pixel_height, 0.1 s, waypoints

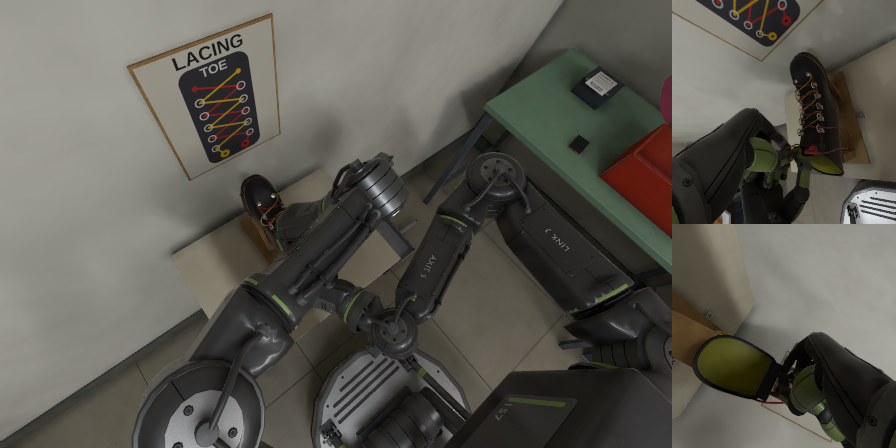R 2 585 207, -21 34 92, -97 7 -24, 0, tips 18 38 107, 19 52 108, 7 43 71, -10 41 63, -21 39 57. L 3 558 205, 1 95 -33, 90 -16 -41, 0, tips 12 -40 125, 16 -54 126, 6 -45 63, -10 -42 56, -22 -41 52. Base. Camera 800, 10 90 42, 99 -11 0

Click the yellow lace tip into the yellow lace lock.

R303254215500500500501t500502499i500497497m500500500r500500499l501500499 L303250240500501499501t503486495i502513496m500500500r500500500l501501502 B500500500
